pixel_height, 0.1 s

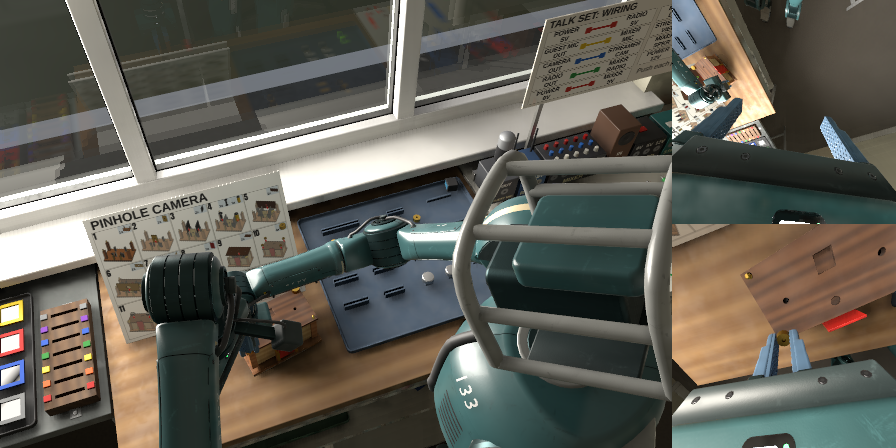R -198 1126 599, 0 100 0, 96 0 29, 17. L -140 659 299, 0 100 0, -28 0 -96, 110. Base. Camera 1226, -1 77 63, 100 2 0

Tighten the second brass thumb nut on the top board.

R248347100500499500483 L223389566 B500500500
